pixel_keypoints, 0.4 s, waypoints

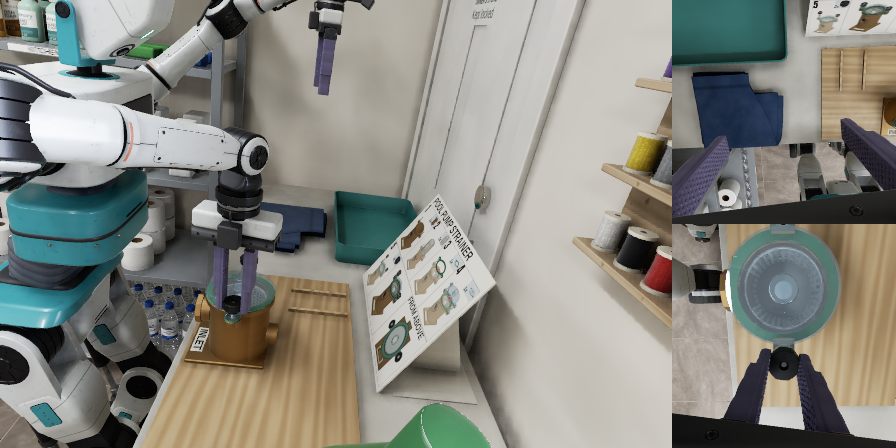R -171 130 729, -14 90 40, 98 18 -7, 30. L -36 -336 1063, -14 91 40, 12 42 -90, 128. Base. Camera 602, 14 -90 -40

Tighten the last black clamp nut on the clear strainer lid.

R401518500379607502416620498 L491213499 B500500500
